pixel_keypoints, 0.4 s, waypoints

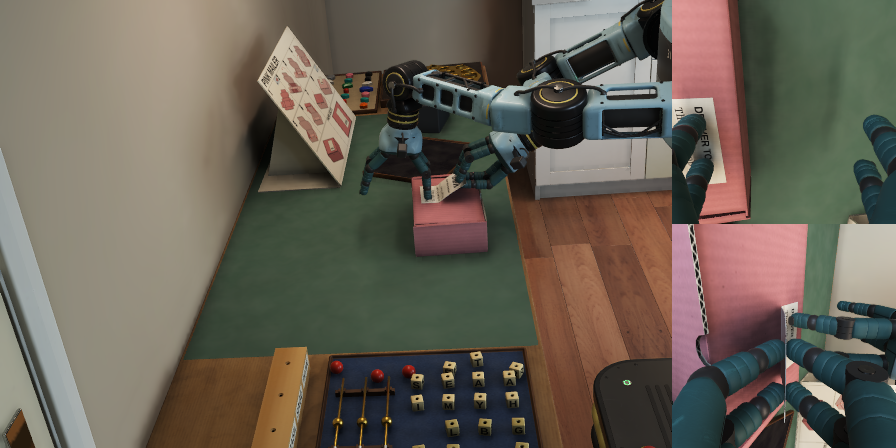R 250 -94 1715, -80 51 31, -60 -71 -38, 0, tips 18 -6 131, 19 8 131, -19 7 132, -19 -6 131. L 119 -74 1730, -5 88 47, -100 -7 2, 110, tips 19 63 131, 19 -63 131, -19 -62 131, -19 62 131. Base. Camera 1640, -11 -88 -46

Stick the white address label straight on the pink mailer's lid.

R676376499627432500620418499t500496500i500505500m500505500r500496500 L565364502524443501592452502t500500500i500500500m500499501r500500500 B500500500
